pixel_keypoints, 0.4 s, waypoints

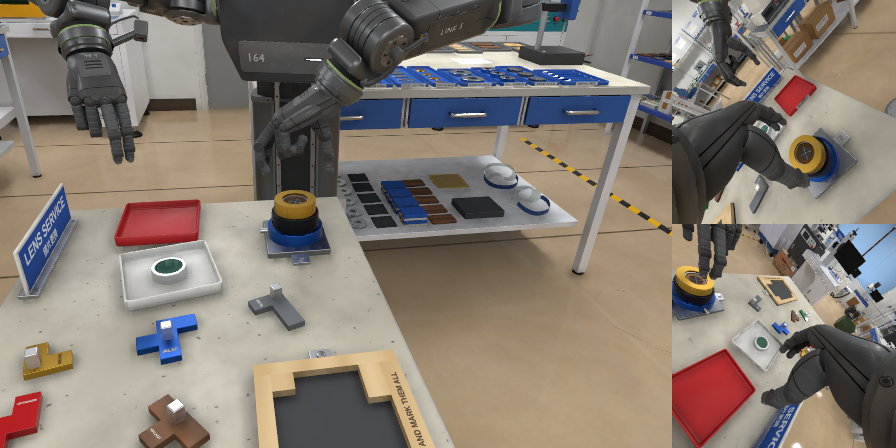R -288 -104 671, -3 88 47, 49 42 -76, 58, tips 13 4 105, 20 74 106, 5 75 105, -8 34 55, -18 33 50. L -53 -81 705, -3 88 48, 100 0 6, 73, tips 13 3 104, 20 -82 105, 5 -82 105, -8 -33 55, -18 -33 50. Base. Camera 381, 3 -88 -47

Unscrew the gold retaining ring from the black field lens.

R269240503280367505290395500t500500500i500500500m500500500r500500500l500500500 L457333532492457527424455531t500501501i500500500m500500500r500500500l500500500 B500500500
